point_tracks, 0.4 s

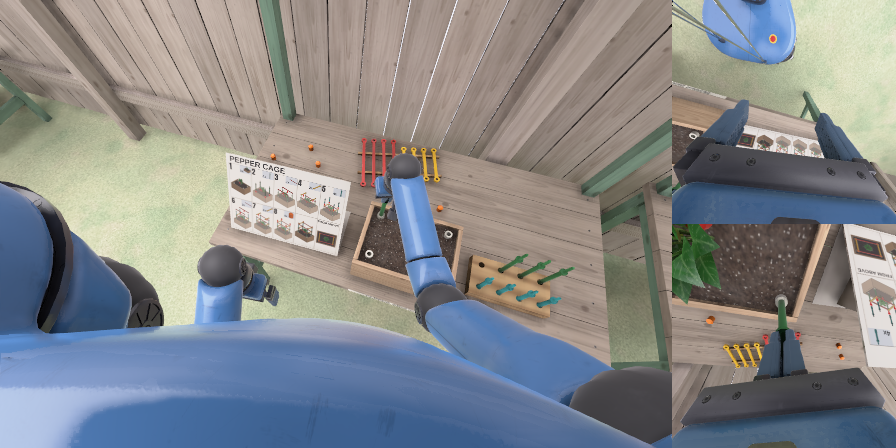R 155 -82 905, -2 20 98, -100 6 -3, 8. L -199 173 716, 0 44 90, -98 -17 9, 94. Base. Camera 1699, 0 -44 -90
0: (393.8, 183.3, 0.788)
1: (389.8, 196.0, 0.906)
2: (380.9, 196.5, 0.905)
10: (238.8, 280.9, 0.608)
11: (230.9, 289.6, 0.720)
12: (275.9, 298.7, 0.711)
base: (0.000, 0.000, 0.000)

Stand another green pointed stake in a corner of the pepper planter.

0: (393.7, 183.1, 0.788)
1: (392.4, 195.7, 0.906)
2: (378.2, 196.5, 0.905)
10: (238.7, 281.0, 0.608)
11: (230.9, 289.7, 0.720)
12: (275.8, 298.8, 0.710)
